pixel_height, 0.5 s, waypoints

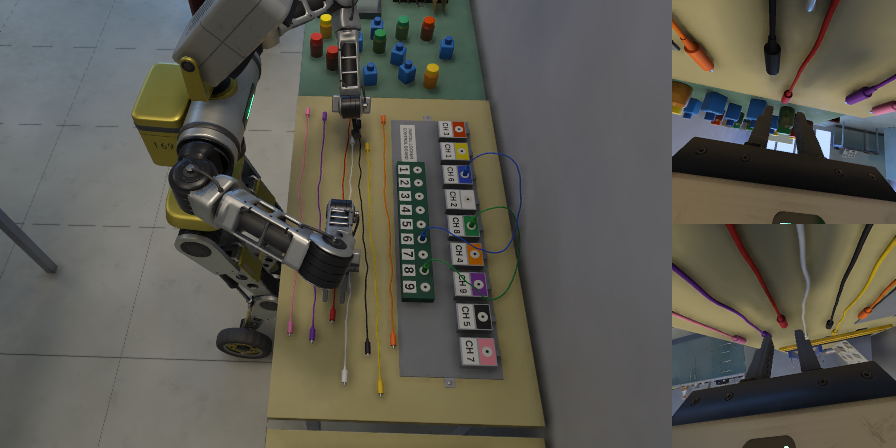R 0 1157 509, -7 67 -74, 99 0 -10, 31. L 54 1156 1159, 4 66 75, -100 0 6, 31. Base. Camera 1205, 0 85 53, 100 0 0

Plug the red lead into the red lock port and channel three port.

R332301044500499500490 L350100045499502499490 B500500500
